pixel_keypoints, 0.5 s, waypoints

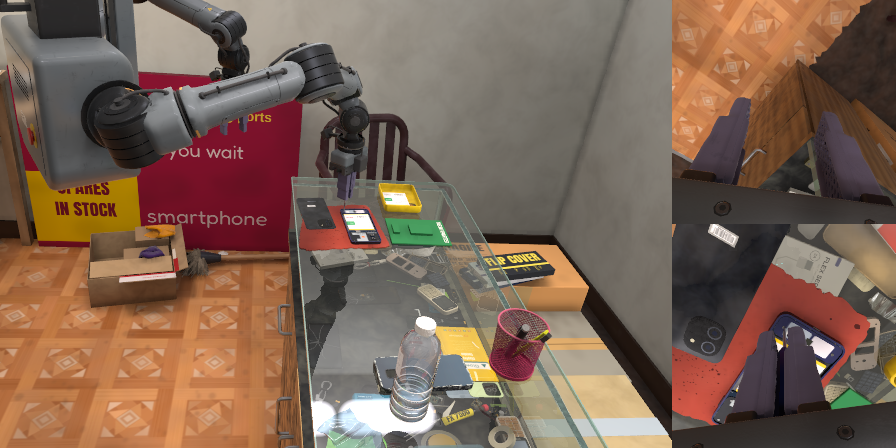R 23 -79 1548, -9 86 50, 60 -35 72, 9. L -295 -276 1747, -9 86 49, 82 -22 53, 50. Base. Camera 1723, 9 -86 -50

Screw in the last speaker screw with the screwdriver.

R514390501505454508512455495 L397296500 B500500500
